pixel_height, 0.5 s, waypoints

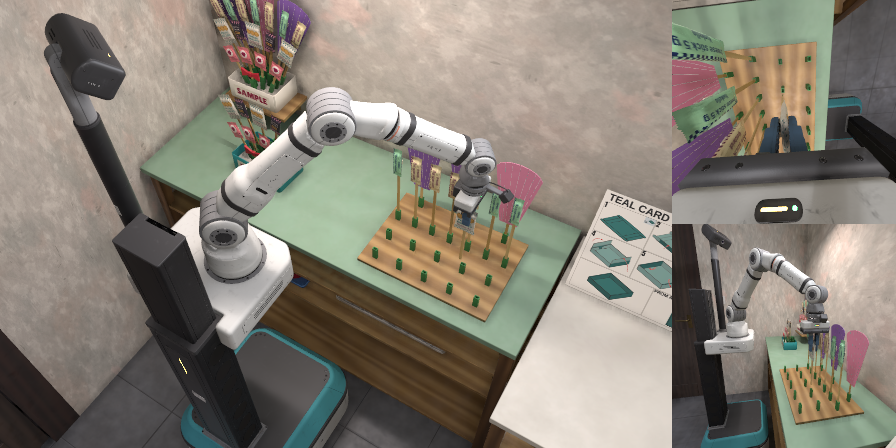R 270 1307 1053, 0 100 1, -54 1 -84, 12. Base. Camera 1566, -4 78 63, 100 5 0

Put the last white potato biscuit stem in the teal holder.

R406183275509503513497 B500500500
